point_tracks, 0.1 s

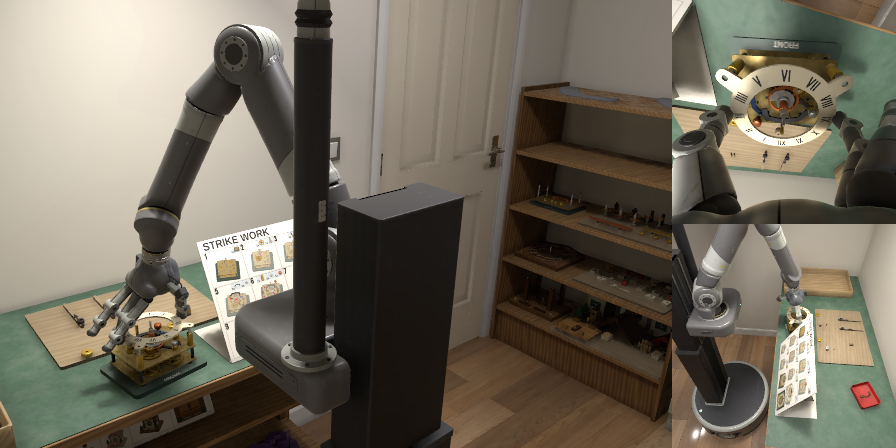R -420 226 1431, -19 87 46, -66 24 -71, 137, tips 0 -82 176, 30 125 156, 0 79 179, -30 126 155. Base. Camera 842, 3 -94 -35
0: (153.4, 278.7, 1.375)
1: (179.6, 310.7, 1.487)
2: (119.3, 334.9, 1.375)
3: (0.000, -0.082, 0.176)
4: (0.030, 0.125, 0.156)
5: (0.000, 0.079, 0.179)
6: (-0.030, 0.126, 0.155)
base: (0.000, 0.000, 0.000)

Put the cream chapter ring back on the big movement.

0: (153.2, 282.1, 1.378)
1: (177.1, 314.6, 1.484)
2: (122.5, 337.0, 1.383)
3: (0.000, -0.067, 0.180)
5: (0.000, 0.054, 0.182)
6: (-0.030, 0.125, 0.156)
